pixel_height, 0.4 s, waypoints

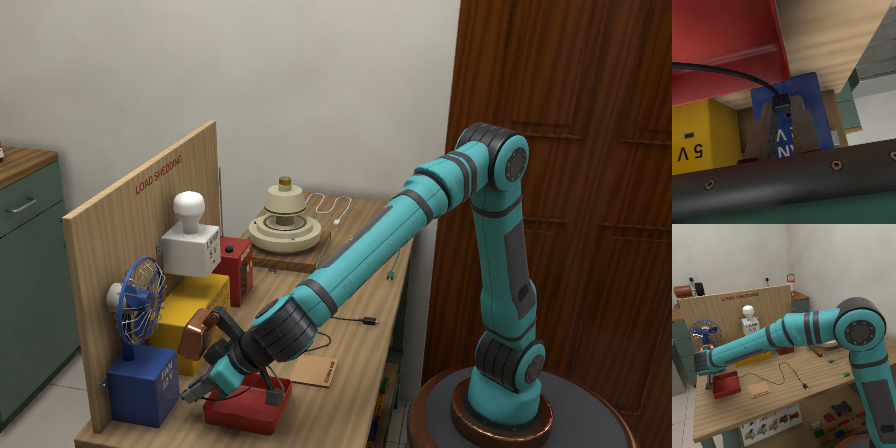R -222 734 931, -71 69 15, -21 -1 -98, 15. Camera 792, 1 40 92, 100 -3 0

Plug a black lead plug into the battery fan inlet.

R184387060501499499486
